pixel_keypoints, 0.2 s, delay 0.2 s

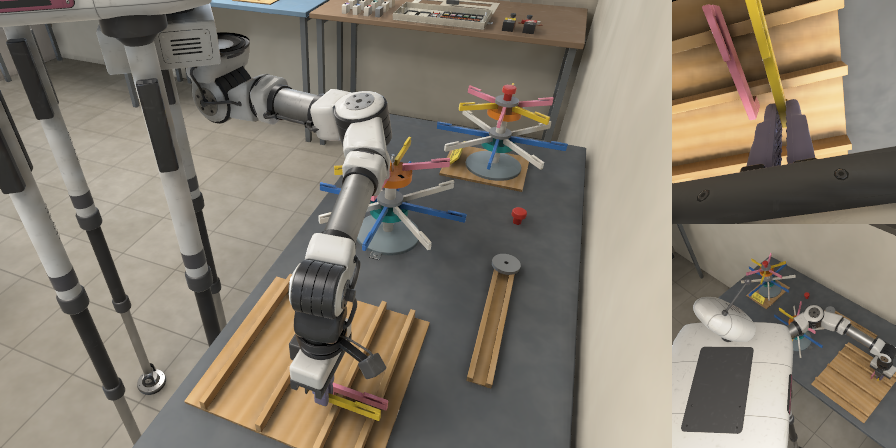R -19 259 768, 1 79 61, -39 56 -73, 7. Base. Camera 1538, -1 -79 -61

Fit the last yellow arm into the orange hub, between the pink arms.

R507579542508654535502667543 B500500500
